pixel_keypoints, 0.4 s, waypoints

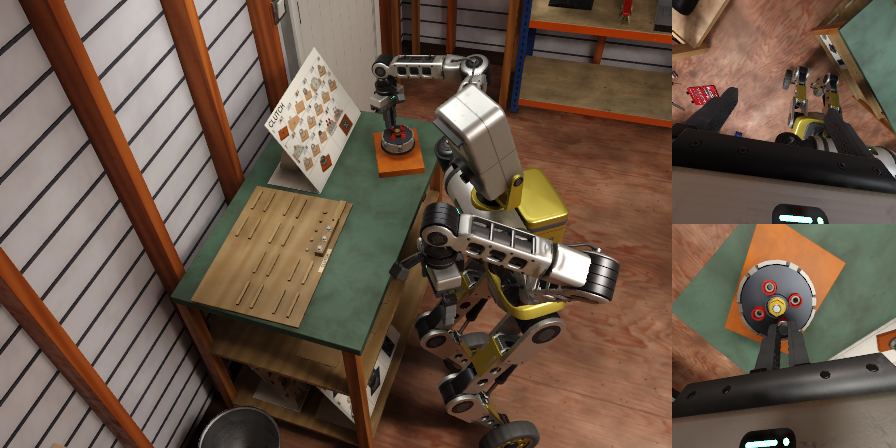R 179 -330 2137, 16 74 66, -73 53 -42, 11. L 198 138 1272, 10 66 75, -24 -71 66, 110. Base. Camera 1527, -10 -66 -75

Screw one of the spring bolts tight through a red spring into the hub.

R548301503554346501550351503 L601547500 B500500500
